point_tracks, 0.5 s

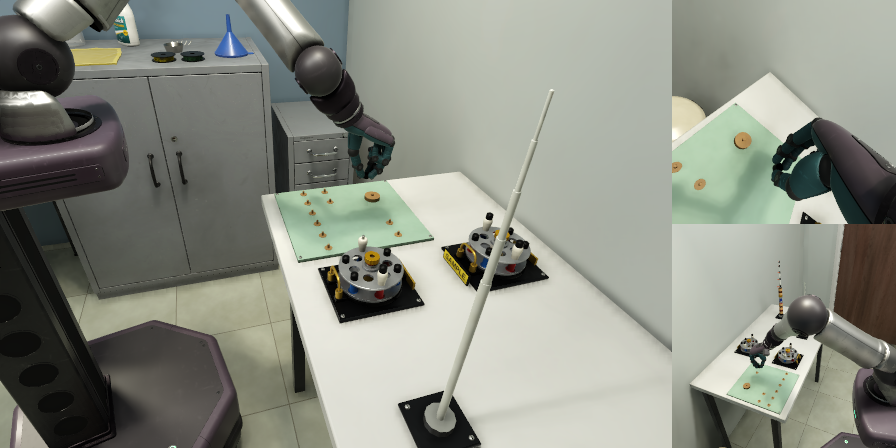R 63 -108 820, -4 82 57, 92 -20 34, 5, tips 15 35 124, 24 55 126, 6 55 126, -10 41 60, -21 40 55. Base. Camera 486, 4 -82 -57
0: (370.9, 112.5, 0.751)
1: (360.2, 171.0, 0.816)
2: (371.3, 169.2, 0.824)
3: (0.015, 0.035, 0.124)
4: (0.024, 0.055, 0.126)
5: (0.006, 0.055, 0.126)
6: (-0.010, 0.041, 0.060)
7: (-0.021, 0.040, 0.055)
base: (0.000, 0.000, 0.000)

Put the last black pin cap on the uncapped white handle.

0: (370.7, 140.4, 0.631)
1: (359.4, 206.2, 0.696)
2: (369.7, 204.2, 0.703)
3: (0.015, 0.042, 0.123)
4: (0.024, 0.051, 0.125)
5: (0.006, 0.051, 0.125)
6: (-0.011, 0.041, 0.060)
7: (-0.021, 0.040, 0.054)
